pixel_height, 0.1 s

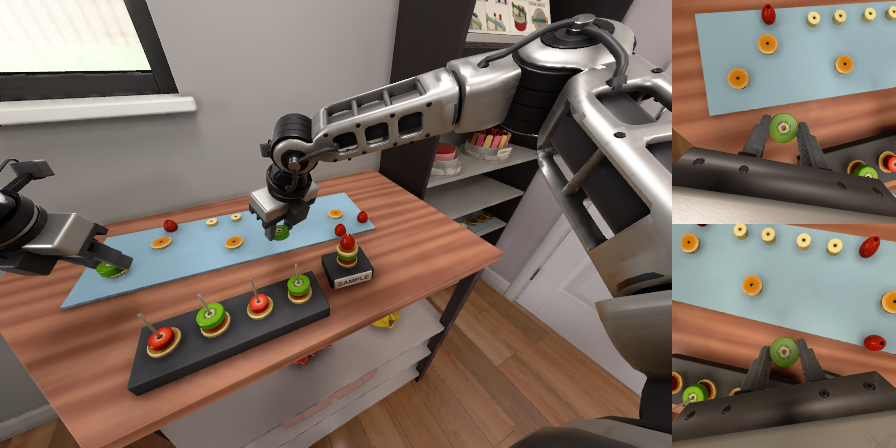R -117 281 367, -30 91 29, 67 -1 74, 36. L -379 271 263, 0 90 43, 100 0 1, 37. Base. Camera 389, 0 59 81, 100 0 0

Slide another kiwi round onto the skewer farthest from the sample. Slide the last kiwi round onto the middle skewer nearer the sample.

R269235123499497500498 L110268132499502500498
